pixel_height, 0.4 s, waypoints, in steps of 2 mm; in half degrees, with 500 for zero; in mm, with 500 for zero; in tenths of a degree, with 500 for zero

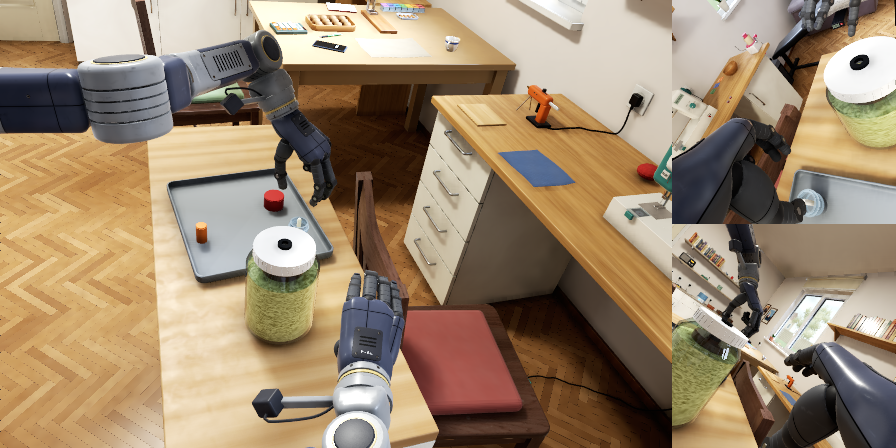R 94 557 497, 8 68 73, 7 -73 68, 96, tips 15 -12 123, 21 106 124, 4 106 125, -13 107 122, -28 104 102. L 2 543 780, 0 100 -1, -88 0 47, 53, tips 15 -13 124, 24 -81 125, 6 -81 125, -10 -40 66, -22 -39 60. Base. Camera 1581, 8 62 78, 99 -12 0

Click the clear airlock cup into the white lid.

R353320512 L298208486501477499501t500500500i500500500m500500500r500499500l500500500
